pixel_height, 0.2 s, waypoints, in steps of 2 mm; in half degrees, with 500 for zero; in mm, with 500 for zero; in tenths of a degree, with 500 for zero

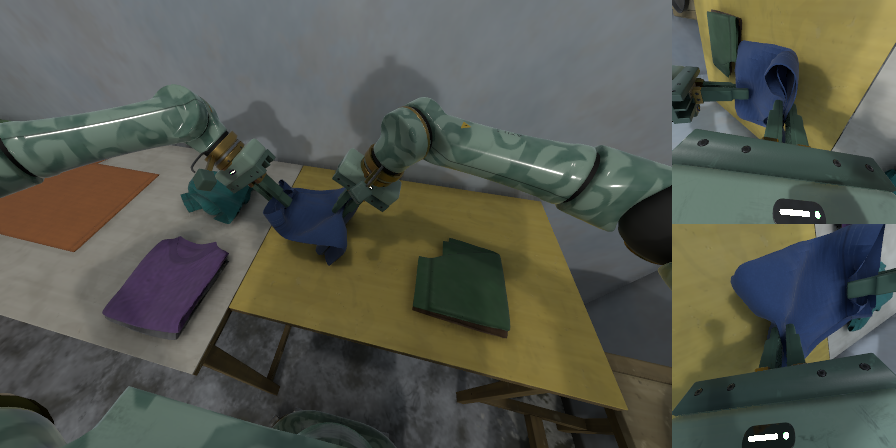R 11 363 339, -47 88 11, -83 -48 26, 8. L -108 348 346, 62 77 -14, -73 64 23, 6. Base. Camera 1264, 0 77 63, 100 0 0

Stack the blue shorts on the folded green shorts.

R361212455499500500498 L300204463500500499498 B501500500
